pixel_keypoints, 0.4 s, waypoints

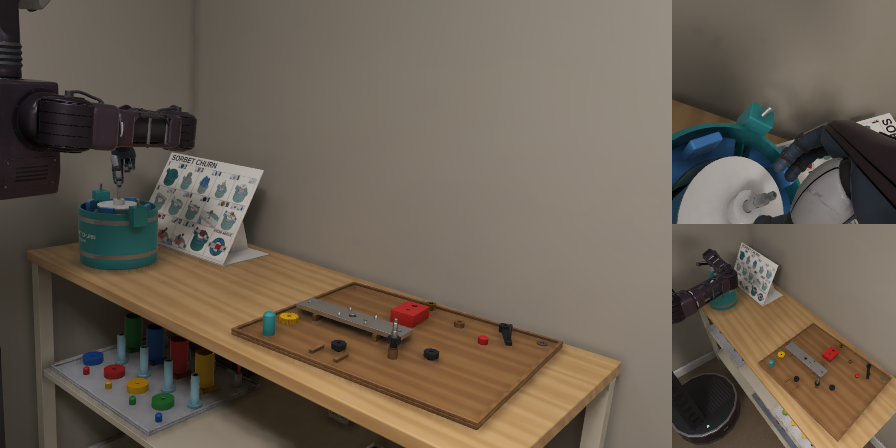R -598 -118 1770, -4 97 23, -34 -23 91, 38, tips 13 14 104, 20 65 105, 5 65 105, -8 34 55, -18 33 48. Base. Camera 547, 7 -97 -22

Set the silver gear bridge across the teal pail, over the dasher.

R282362498284430500283425496t500500500i500500500m500500500r500500499l501499503 B500500500
